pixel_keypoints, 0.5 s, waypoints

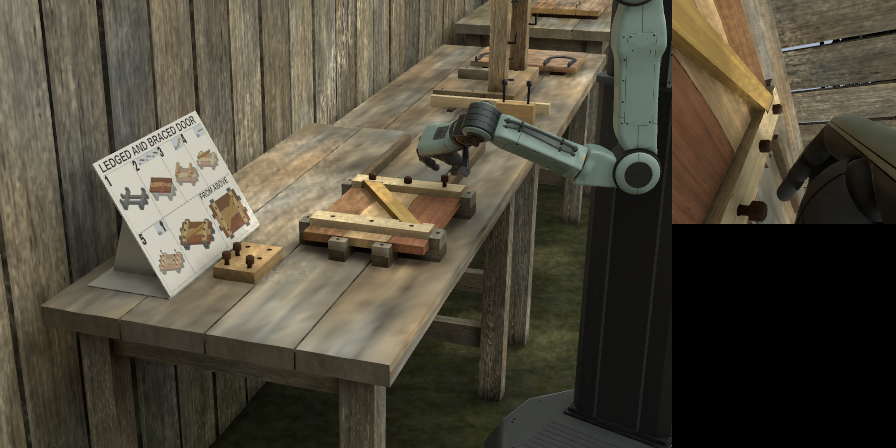R 254 -132 2439, 28 43 86, -87 -26 41, 14, tips 19 33 148, 20 80 150, 8 52 89, -13 48 79. Base. Camera 870, -1 -93 -36

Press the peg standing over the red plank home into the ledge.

R587376504605417503590411504t500499500i500500500m500500500r500500499 B500500500
